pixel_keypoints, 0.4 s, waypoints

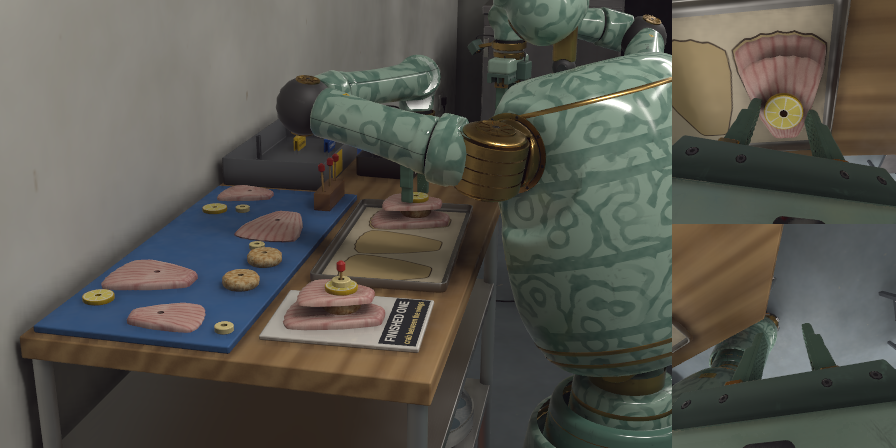R 355 -228 2063, 1 95 32, 51 -28 81, 44. L 148 -61 1845, 2 95 32, 51 -28 81, 56. Base. Camera 601, -1 -95 -32

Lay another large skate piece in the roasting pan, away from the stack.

R670250500662340500674331500 L569337489578425489560440489 B500500500
